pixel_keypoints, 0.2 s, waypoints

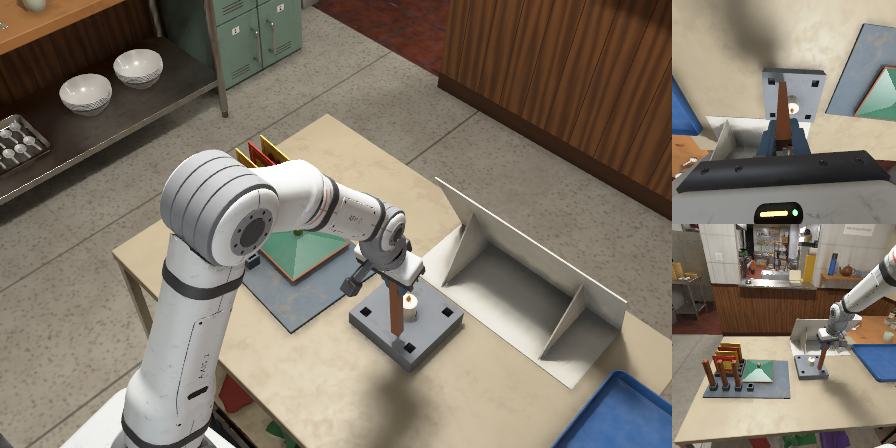R 110 109 1201, 21 49 84, -79 -43 45, 17. Base. Camera 1207, 1 -65 -76

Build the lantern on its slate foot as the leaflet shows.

R561555496576606497567596492 B499500500
